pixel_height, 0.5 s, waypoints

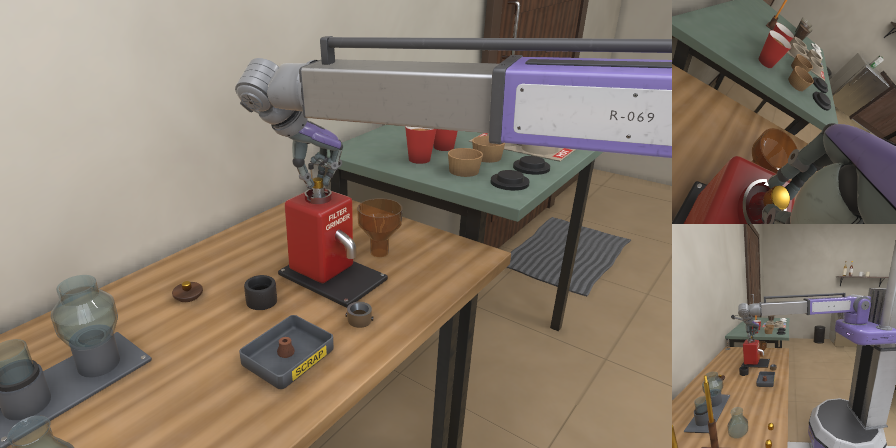R -46 410 984, -1 100 0, 82 1 57, 13, tips 17 34 121, 24 61 123, 6 61 122, -8 29 64, -17 31 56. Base. Camera 620, -1 46 89, 100 3 0

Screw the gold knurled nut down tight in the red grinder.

R317178211500515499505t500497500i500504500m500503500r500500500l500500500 B500500500
